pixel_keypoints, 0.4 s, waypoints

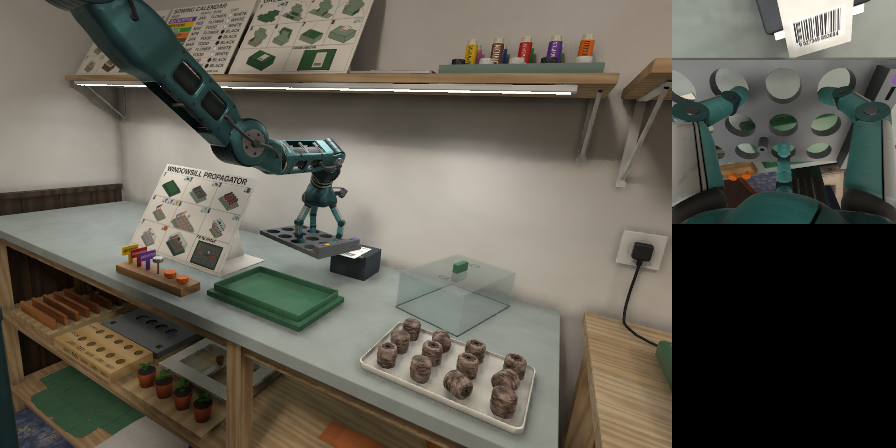R -54 36 1067, -8 97 23, 25 24 -94, 90, tips 0 -54 152, 45 26 152, -46 27 152. Base. Camera 421, 7 -97 -24

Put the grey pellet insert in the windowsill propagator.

R481452491475508486482522499t500512500i473492495m526490495 B451500501
